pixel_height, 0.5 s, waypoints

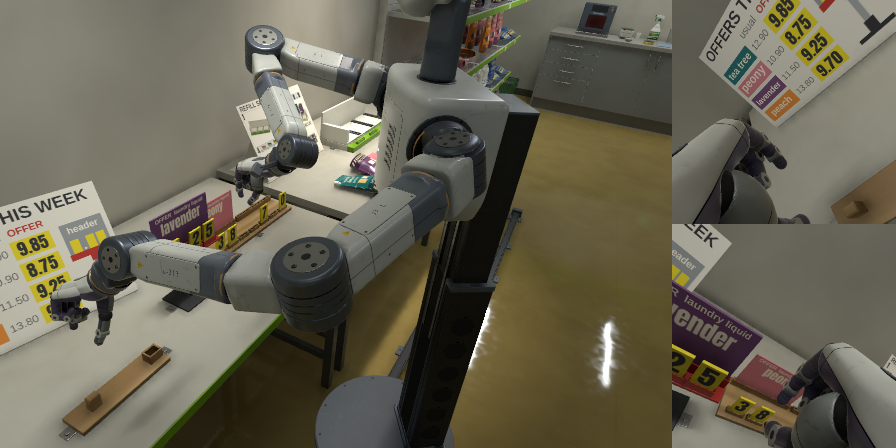R -180 568 1040, -20 97 15, -77 -24 58, 8, tips 15 31 124, 15 64 125, 7 44 72, -10 41 64, -22 40 57. L -401 639 626, -14 97 -22, 88 2 -47, 32, tips 15 -14 124, 15 -79 125, 6 -43 74, -10 -40 66, -21 -39 60. Base. Camera 831, 4 52 85, 100 -8 0

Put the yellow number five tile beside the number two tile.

R247195265500500499500t500500500i501500500m500500503r500500502l501499503 L085329191500500500501t500500500i500500500m500500499r500500500l500500500 B500500500
